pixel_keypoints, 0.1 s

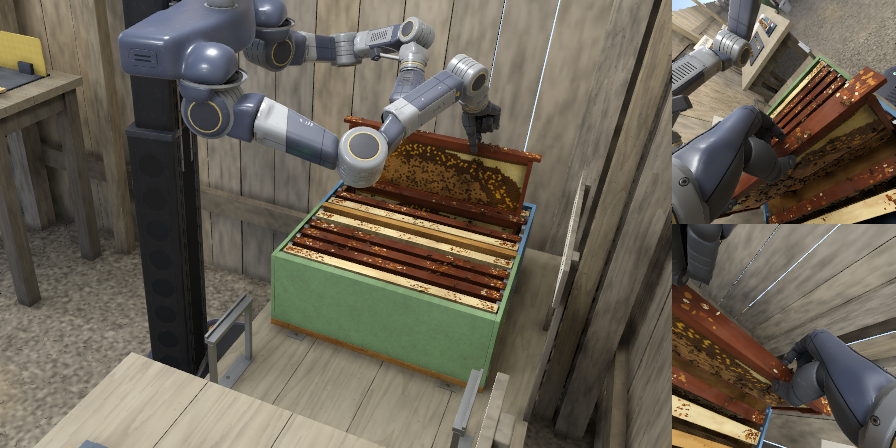R 330 -186 1515, 15 86 48, 39 -50 77, 10, tips 15 30 124, 15 65 125, 7 46 63, -10 43 56, -22 41 51. L 164 -230 1570, 11 91 40, 38 -41 83, 10, tips 16 -31 124, 15 -66 125, 7 -45 62, -10 -42 56, -22 -42 51. Base. Camera 983, 6 -85 -52

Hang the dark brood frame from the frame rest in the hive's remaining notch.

R636311510638386512639380507t506540479i509459477m500500500r500500500l500500500 L563289509568360507565363512t505461479i508540478m500501501r500501501l501501501 B500500500
